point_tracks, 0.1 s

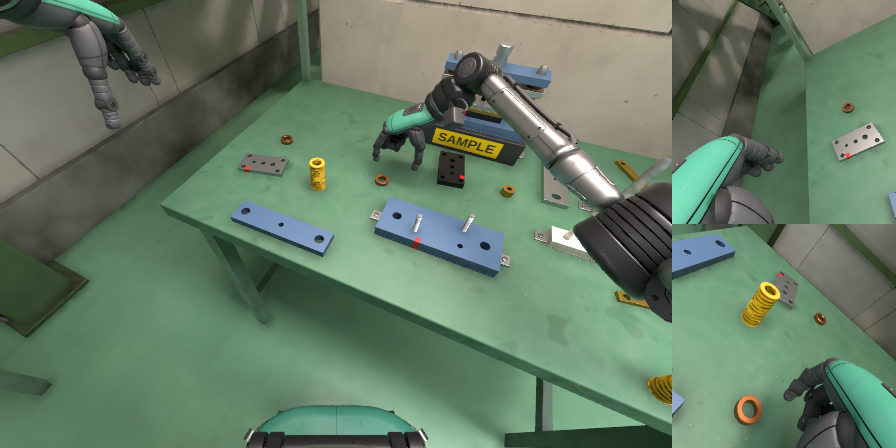R 134 -143 632, 1 62 78, -93 -28 24, 49, tips 15 3 124, 15 91 126, 6 44 75, -10 40 66, -22 39 60. L -282 -178 389, 0 62 78, 0 78 -62, 96, tips 15 12 123, 21 -106 124, 4 -106 125, -13 -107 122, -28 -104 102. Base. Head 0 44. Camera 458, 0 -62 -79
0: (404.5, 109.5, 0.539)
1: (409.8, 163.1, 0.624)
2: (379.9, 156.1, 0.641)
3: (0.015, 0.003, 0.124)
4: (0.015, 0.091, 0.126)
5: (0.006, 0.044, 0.075)
6: (-0.010, 0.040, 0.066)
7: (-0.022, 0.039, 0.060)
10: (66.4, -16.8, 0.295)
11: (110.6, 117.9, 0.353)
12: (148.8, 75.8, 0.425)
13: (0.015, 0.012, 0.123)
14: (0.021, -0.106, 0.124)
15: (0.004, -0.106, 0.125)
16: (-0.013, -0.107, 0.122)
17: (-0.028, -0.104, 0.102)
base: (0.000, 0.000, 0.000)
head: (0.001, 0.771)

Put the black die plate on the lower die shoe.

0: (406.6, 109.7, 0.539)
1: (411.2, 163.3, 0.625)
2: (381.5, 156.3, 0.641)
6: (-0.010, 0.040, 0.067)
7: (-0.021, 0.039, 0.060)
10: (70.2, -18.4, 0.294)
11: (113.4, 117.0, 0.352)
12: (151.3, 75.0, 0.424)
base: (0.001, -0.044, 0.018)
